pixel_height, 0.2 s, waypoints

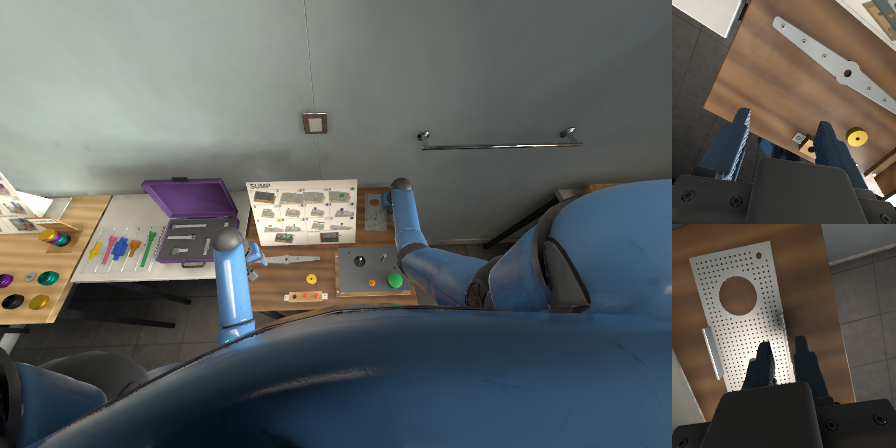R 238 881 551, 1 97 25, 100 0 -5, 22. L -292 791 249, 0 100 0, 91 0 40, 65. Base. Camera 952, 0 89 47, 100 0 0

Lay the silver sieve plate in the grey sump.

R386208054 L253264160 B501500500
